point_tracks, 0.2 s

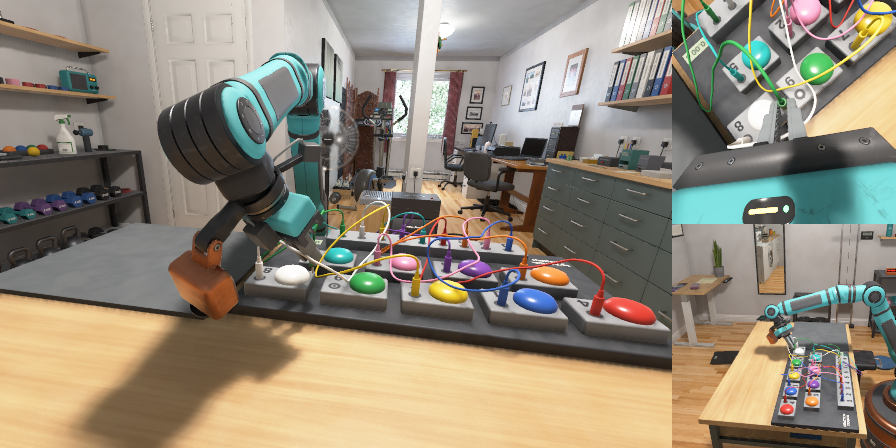R -41 45 491, 38 61 70, 77 21 -60, 11. Base. Camera 289, 3 -96 -29
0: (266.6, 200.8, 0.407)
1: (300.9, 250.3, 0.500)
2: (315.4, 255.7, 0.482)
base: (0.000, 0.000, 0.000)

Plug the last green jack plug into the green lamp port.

0: (276.6, 204.7, 0.408)
1: (311.9, 253.5, 0.499)
2: (321.8, 257.1, 0.486)
